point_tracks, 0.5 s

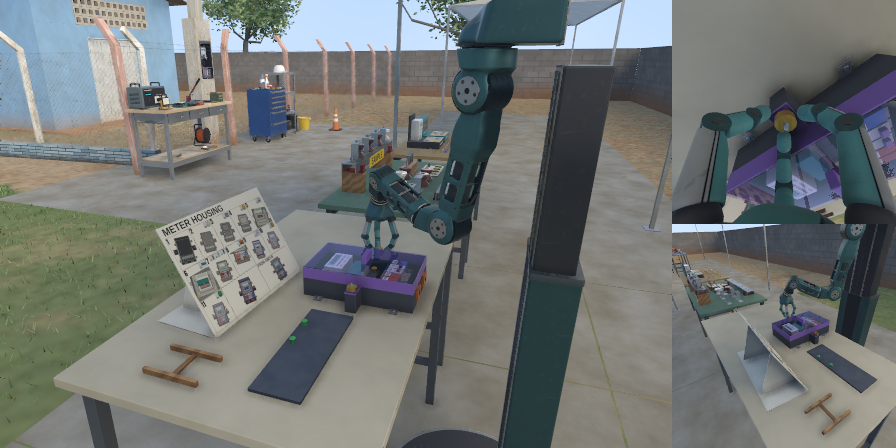R 137 74 1467, 1 97 23, 2 23 -97, 35, tips 0 -27 152, 24 14 152, -20 11 151. Base. Camera 646, 0 -94 -34
0: (378.3, 209.3, 1.439)
1: (376.8, 243.6, 1.493)
2: (378.7, 248.4, 1.440)
3: (0.000, -0.027, 0.152)
4: (0.024, 0.014, 0.152)
5: (-0.020, 0.011, 0.151)
base: (0.000, 0.000, 0.000)

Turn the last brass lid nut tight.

0: (378.4, 210.1, 1.436)
1: (377.3, 245.6, 1.477)
2: (378.4, 248.0, 1.450)
3: (0.000, -0.018, 0.153)
4: (0.015, 0.009, 0.152)
5: (-0.015, 0.009, 0.152)
